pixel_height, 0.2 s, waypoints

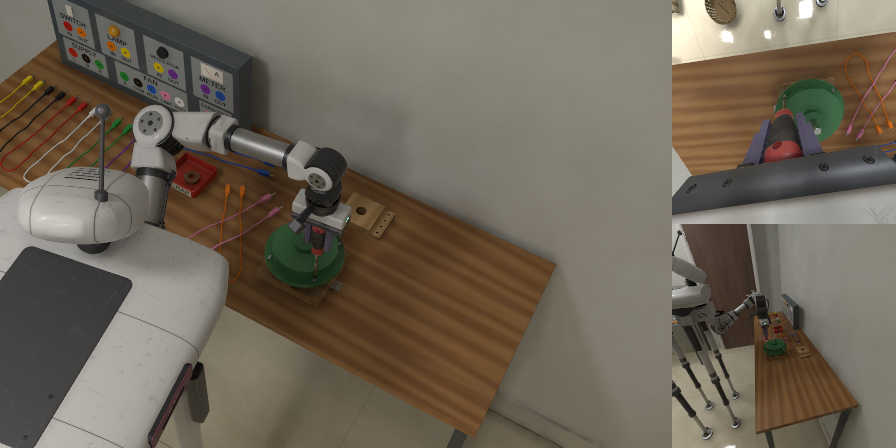R 72 1348 1026, 0 100 0, -92 0 39, 33. Base. Camera 1569, 6 78 62, 100 -8 0

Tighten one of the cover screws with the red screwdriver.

R318240221500437500469 B500500500
